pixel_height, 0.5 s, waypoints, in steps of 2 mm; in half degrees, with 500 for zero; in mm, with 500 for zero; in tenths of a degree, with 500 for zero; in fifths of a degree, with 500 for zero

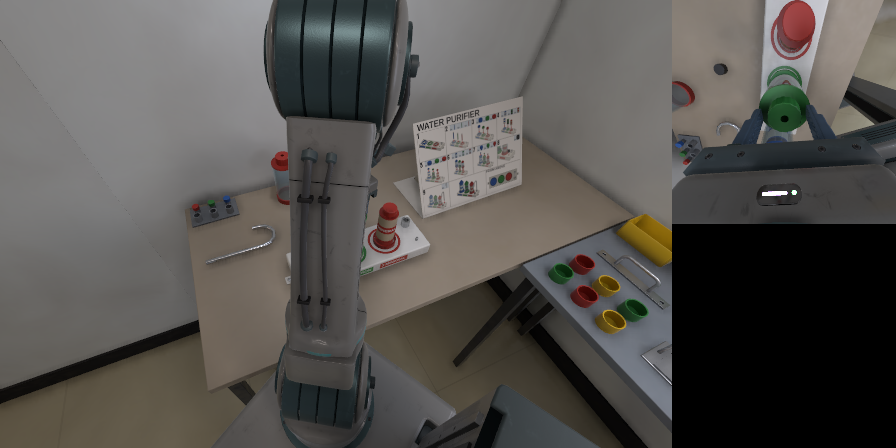R 38 543 520, 0 100 0, 58 0 -81, 62. Base. Head -52 49. Camera 1609, 0 75 66, 100 0 0

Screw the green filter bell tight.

R351208533500514500478 B500500500 E500500
